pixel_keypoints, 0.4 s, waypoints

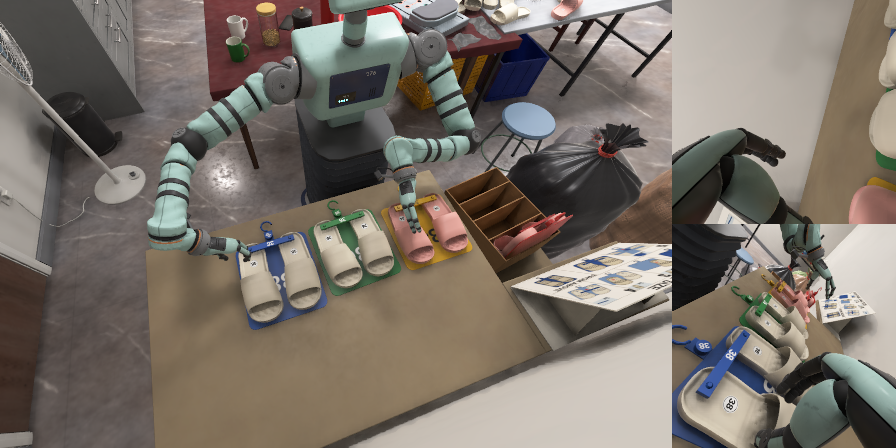R -276 90 860, 2 51 86, 100 -8 3, 40, tips 12 13 104, 17 66 105, 3 66 106. L 222 -11 894, 40 79 47, 12 -55 82, 80, tips 12 7 104, 17 -86 105, 3 -86 105. Base. Camera 1715, 0 -50 -86

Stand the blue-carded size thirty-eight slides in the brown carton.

R385516500389549500408546500t500500500i501500500m500500500 L531455515554497486538525502t500500500i500500500m500500500 B500500500
